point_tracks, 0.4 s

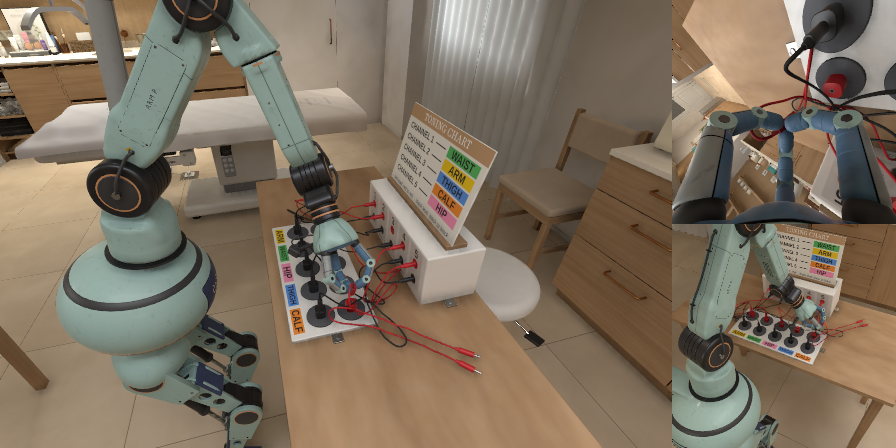R 33 135 697, 33 94 -4, 63 -19 75, 7, tips 0 -10 133, 9 5 130, -12 10 133. Base. Camera 612, -2 -82 -57
0: (331.7, 233.8, 0.702)
1: (347.2, 291.9, 0.686)
2: (355.2, 287.4, 0.707)
3: (0.000, -0.010, 0.133)
4: (0.009, 0.005, 0.130)
5: (-0.012, 0.010, 0.133)
base: (0.000, 0.000, 0.000)

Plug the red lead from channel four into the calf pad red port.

0: (331.8, 230.2, 0.722)
1: (347.8, 285.9, 0.710)
2: (353.6, 282.8, 0.725)
3: (0.000, -0.006, 0.131)
4: (0.010, 0.005, 0.131)
5: (-0.008, 0.005, 0.129)
